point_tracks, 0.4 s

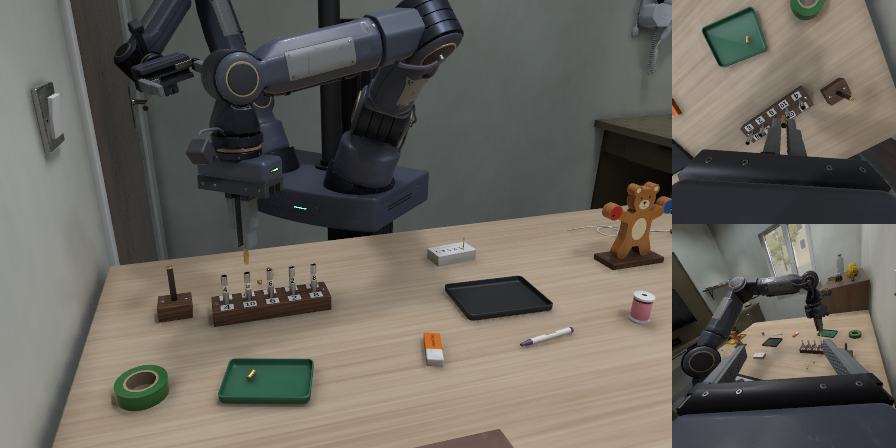R -292 -280 1015, 69 35 -63, -72 46 -53, 110. L -131 21 745, 1 94 35, -90 -14 40, 8. Camera 426, -2 -93 -37
0: (156.3, 69.2, 1.090)
1: (213.4, 69.5, 1.049)
2: (155.5, 90.1, 0.980)
10: (237.4, 155.1, 0.703)
11: (235.4, 235.9, 0.750)
12: (251.6, 238.9, 0.739)

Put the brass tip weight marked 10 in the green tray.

0: (156.4, 69.3, 1.090)
1: (213.4, 69.5, 1.049)
2: (155.6, 90.1, 0.980)
10: (259.8, 166.4, 0.646)
11: (246.6, 258.1, 0.673)
12: (263.0, 261.5, 0.663)
